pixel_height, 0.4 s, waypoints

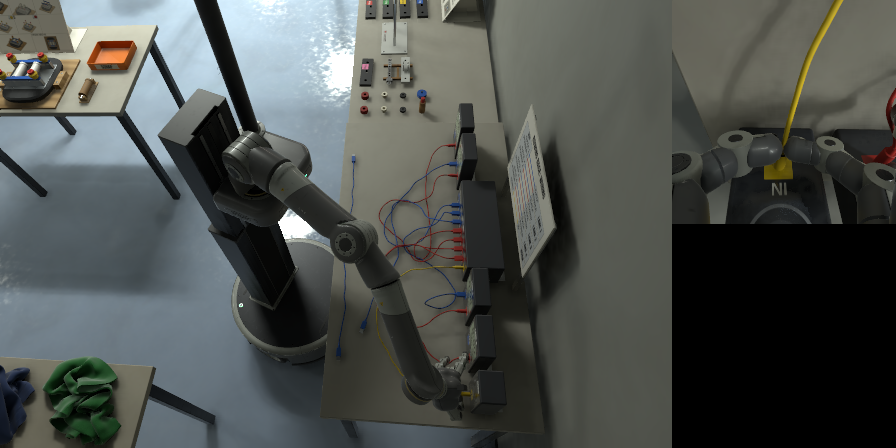R 241 1464 270, 46 88 7, 1 -8 100, 0, tips 0 -14 158, 30 101 174, 0 10 160, -30 108 170. Base. Camera 1507, -7 86 51, 100 8 0

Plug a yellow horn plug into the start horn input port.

R463392045499499499499t500517488i500498501m500474481r500501499 B500500499
